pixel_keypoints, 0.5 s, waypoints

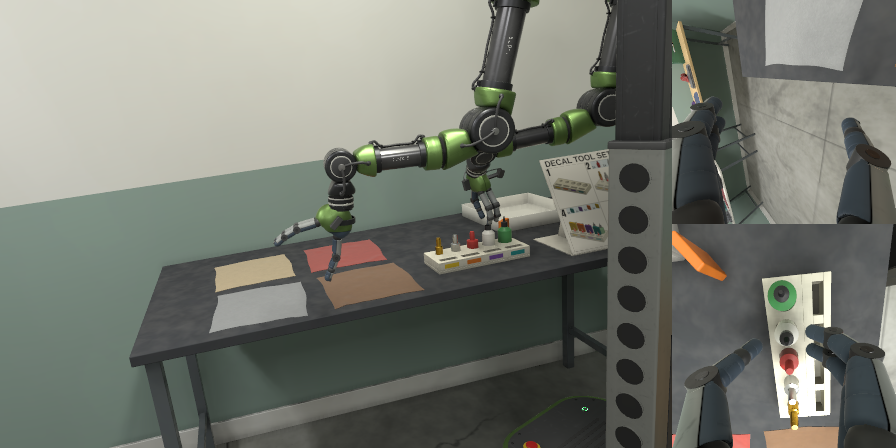R 459 -24 1527, 32 91 27, 21 21 -95, 48, tips 0 -33 145, 12 32 147, -12 32 147. L -74 80 1188, -62 77 15, 78 59 21, 126, tips 0 75 145, 12 -74 147, -12 -74 147. Base. Camera 1331, -12 -96 -25

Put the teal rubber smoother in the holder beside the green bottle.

R640396543648448534652452541t500503500i500497500m500496500 L499490500492575500443522500 B500500500
